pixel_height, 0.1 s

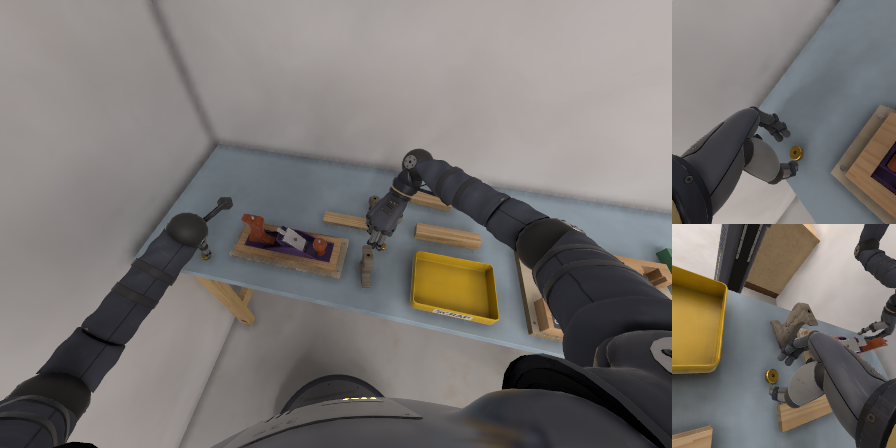R 133 634 400, 0 100 0, -69 0 -72, 40, tips 15 20 125, 24 75 126, 7 75 125, -10 41 66, -21 39 60. L -367 634 369, 0 100 0, 81 0 -58, 39, tips 15 -20 125, 24 -74 126, 6 -74 125, -10 -40 66, -21 -39 60. Base. Head -9 55. Camera 679, 0 81 58, 100 0 0

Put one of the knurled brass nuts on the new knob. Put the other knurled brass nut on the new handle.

R381242022500500500489t500506500i500493500m500495500r500500500l500500500 L203252022500500500490t500495500i500505500m500505500r500500500l500500500 B500500500
